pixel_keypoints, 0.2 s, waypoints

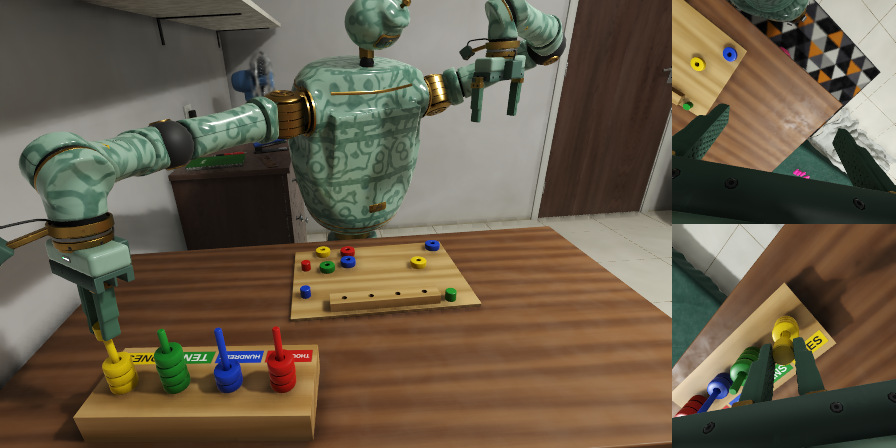R -313 137 506, 0 95 31, -85 -16 50, 21. L 370 -258 876, 6 91 42, 87 -25 42, 110. Camera 477, -5 -91 -42

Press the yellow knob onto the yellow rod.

R252532505274658515267652495 L663250500675329500636339500
